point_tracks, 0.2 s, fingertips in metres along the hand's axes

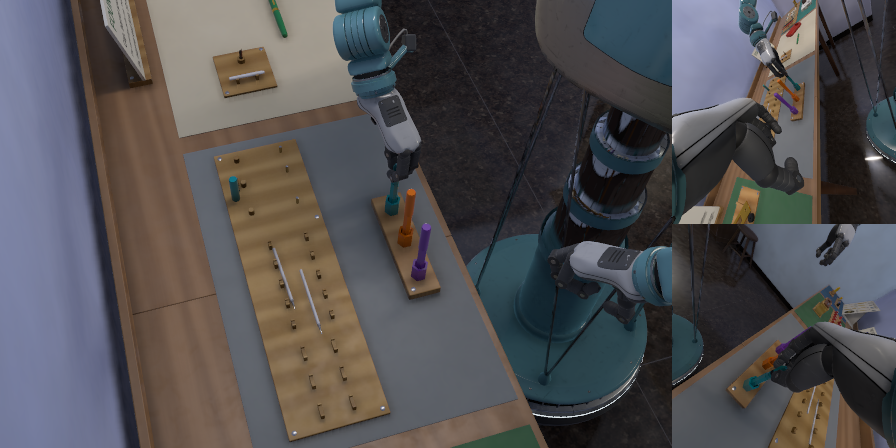R 94 -89 1250, -1 57 82, 45 74 -50, 1, tips 15 39 124, 21 57 125, 4 52 125. L 320 96 1021, 0 58 82, 78 51 -35, 29, tips 16 -17 107, 16 -77 108, 6 -44 75. Base. Camera 1097, 0 -57 -82
0: (401.4, 114.0, 1.151)
1: (392.0, 161.5, 1.255)
2: (398.4, 170.8, 1.244)
3 thumb: (0.015, 0.039, 0.124)
4 index: (0.021, 0.057, 0.125)
5 middle: (0.004, 0.052, 0.125)
10: (611.3, 246.1, 0.923)
11: (601.4, 308.1, 1.013)
12: (567.4, 287.5, 1.030)
13 thumb: (0.016, -0.017, 0.107)
14 index: (0.016, -0.077, 0.108)
15 middle: (0.006, -0.044, 0.075)
base: (0.000, 0.000, 0.000)

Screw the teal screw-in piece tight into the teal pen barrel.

0: (402.1, 114.2, 1.151)
1: (395.3, 161.8, 1.255)
2: (397.9, 171.6, 1.243)
3 thumb: (0.017, 0.046, 0.122)
4 index: (0.020, 0.050, 0.123)
5 middle: (0.004, 0.050, 0.124)
10: (611.1, 246.0, 0.923)
11: (601.4, 308.1, 1.013)
12: (567.1, 287.3, 1.030)
13 thumb: (0.015, -0.016, 0.107)
15 middle: (0.006, -0.044, 0.074)
